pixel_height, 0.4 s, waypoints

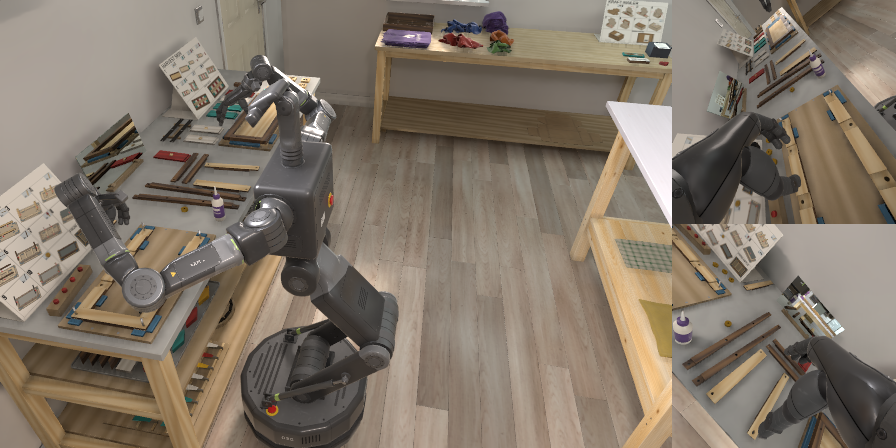R -357 845 1687, 0 100 0, -99 0 -11, 96, tips 15 -12 123, 21 106 124, 4 106 125, -13 107 122, -28 104 102. L -609 893 1113, 1 100 0, -4 0 -100, 47, tips 15 -16 125, 24 -77 126, 6 -77 126, -10 -40 66, -21 -39 59. Base. Camera 1119, 1 62 79, 100 -1 0

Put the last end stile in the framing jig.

R236121273500500500500t500500500i500500500m500500500r500500500l500500500 L124193290500493500501t500501500i500500500m500500500r500500500l500500500 B500500500
